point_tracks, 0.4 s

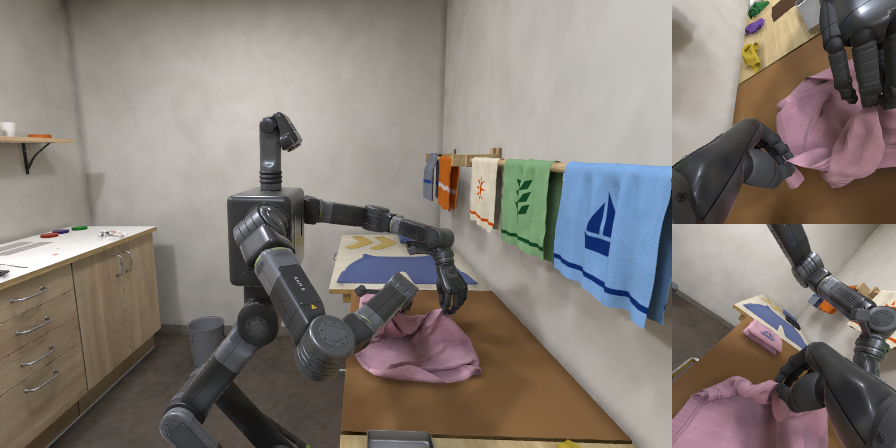R 172 262 1201, 7 81 58, 13 -58 80, 0, tips 14 44 122, 21 57 125, 4 57 124, -13 53 122, -28 55 109. L 336 264 1243, -2 95 32, -25 -32 91, 1, tips 15 -38 125, 21 -54 126, 4 -54 125, -12 -48 122, -27 -50 109. Base. Camera 1390, -1 -98 -18
0: (393.2, 281.7, 1.131)
1: (392.6, 313.4, 1.193)
2: (392.7, 308.3, 1.209)
3: (0.014, 0.044, 0.122)
4: (0.021, 0.057, 0.125)
5: (0.004, 0.057, 0.124)
6: (-0.013, 0.053, 0.122)
7: (-0.028, 0.055, 0.109)
10: (448.3, 273.3, 1.204)
11: (442.2, 306.7, 1.253)
12: (445.6, 310.2, 1.233)
13: (0.015, -0.038, 0.125)
14: (0.021, -0.054, 0.126)
15: (0.004, -0.054, 0.125)
16: (-0.012, -0.048, 0.122)
17: (-0.027, -0.050, 0.109)
base: (0.000, 0.000, 0.000)

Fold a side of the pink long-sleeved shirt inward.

0: (392.4, 291.0, 1.108)
1: (391.9, 321.2, 1.175)
2: (392.0, 315.7, 1.190)
3: (0.016, 0.051, 0.119)
4: (0.020, 0.050, 0.123)
5: (0.004, 0.056, 0.124)
10: (451.7, 281.6, 1.173)
11: (444.2, 314.0, 1.227)
12: (447.5, 317.9, 1.209)
13: (0.015, -0.040, 0.124)
14: (0.021, -0.053, 0.125)
